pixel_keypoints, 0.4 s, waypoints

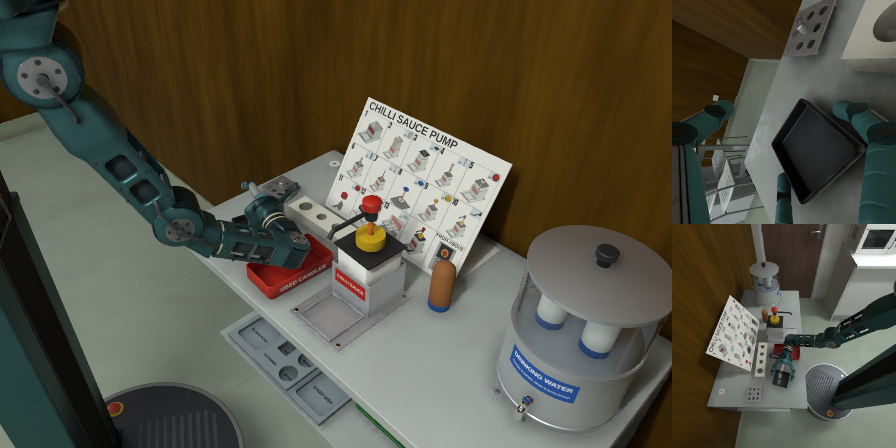R -205 -26 1408, -41 -6 91, 24 96 17, 121, tips 0 -69 152, 59 34 152, -60 35 152. Base. Camera 907, 1 -78 -62

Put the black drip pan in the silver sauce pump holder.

R431486500410447501423520499t500510500i494496500m507496500 B500500500
